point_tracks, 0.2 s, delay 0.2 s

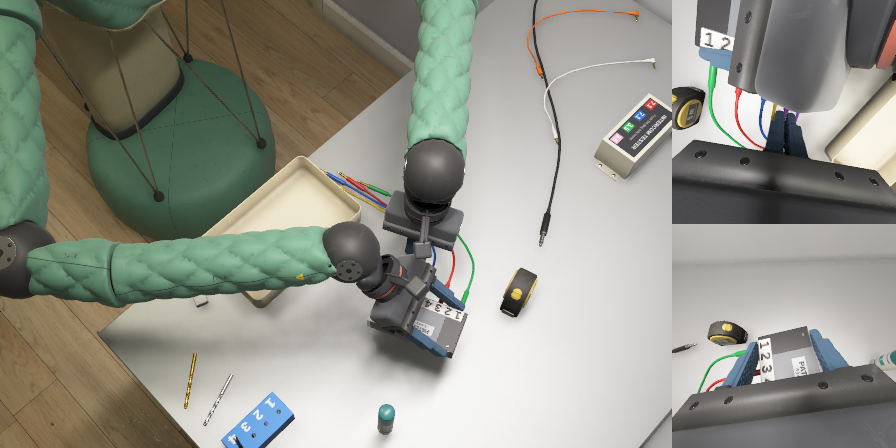R 169 157 1241, 72 56 40, -41 82 -41, 70. L 127 54 1302, -5 62 79, -93 -31 18, 4. Camera 1289, -3 -46 -89
0: (391.1, 284.1, 1.192)
1: (455.7, 301.0, 1.259)
2: (434.9, 352.0, 1.222)
10: (424.2, 209.4, 1.208)
11: (406.9, 254.3, 1.305)
12: (421.1, 259.0, 1.300)

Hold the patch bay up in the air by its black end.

0: (390.7, 283.1, 1.192)
1: (454.0, 302.8, 1.257)
2: (435.4, 348.0, 1.225)
10: (424.4, 209.4, 1.207)
11: (408.4, 255.1, 1.303)
12: (420.5, 259.0, 1.299)
